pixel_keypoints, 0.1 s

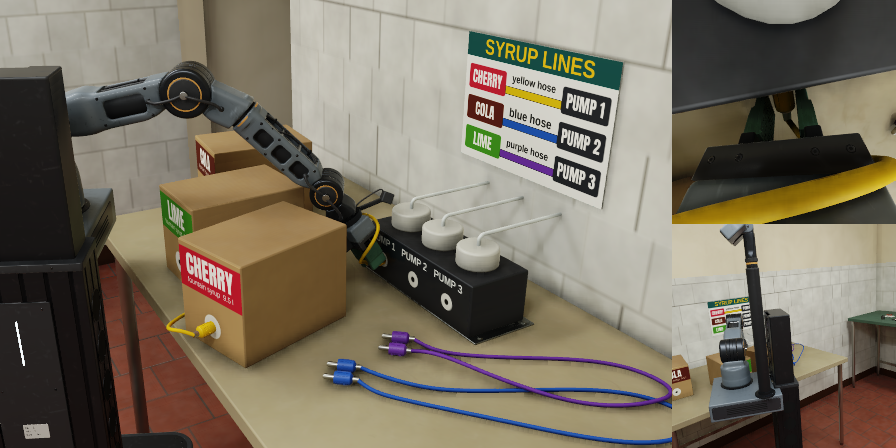R 77 75 1606, 51 78 37, 49 9 -87, 28. Base. Camera 751, 0 -92 -39

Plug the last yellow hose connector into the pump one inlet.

R507484500528547502542553498 B500500500
